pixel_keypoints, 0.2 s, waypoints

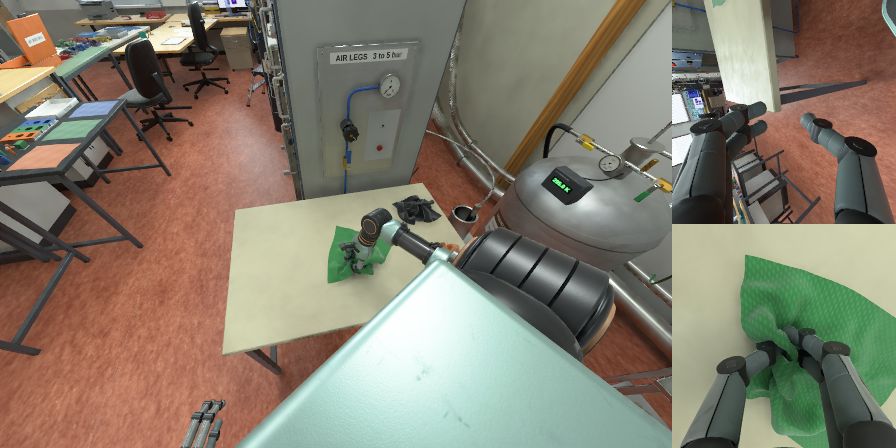R 56 146 839, -27 64 72, -30 -76 57, 0, tips 0 -6 146, 12 6 147, -12 7 147. L -272 438 522, 3 -21 98, -3 98 21, 37, tips 0 28 146, 12 -27 146, -12 -26 146. Base. Head -40 50. Camera 1541, 0 -64 -77

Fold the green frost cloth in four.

R523540478513570480511563480t500513494i500489495m500489495 L344876500381802502379768499t500500500i500500501m500500501 B500500500
